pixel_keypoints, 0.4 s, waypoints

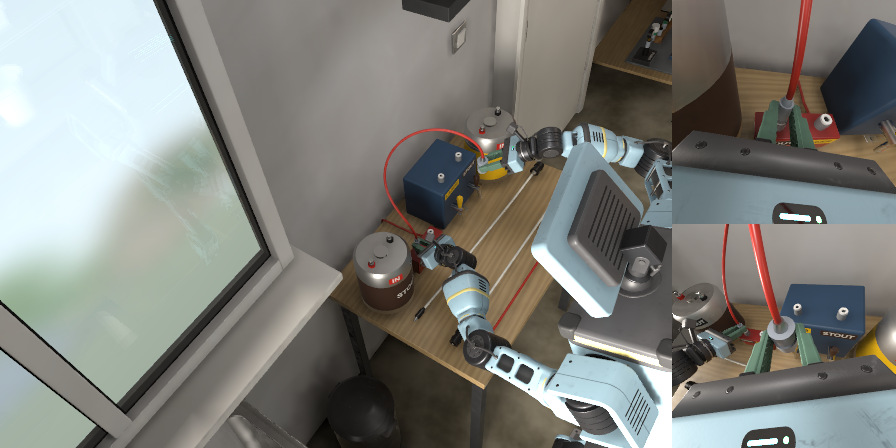R 454 -184 1893, -74 23 63, 24 -79 57, 31. L 266 65 1993, -48 -21 85, 75 -60 28, 16. Base. Camera 2525, -16 -61 -78

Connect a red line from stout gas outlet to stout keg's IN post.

R683390500645413504646405495 L603545505583530504579535506 B500499500
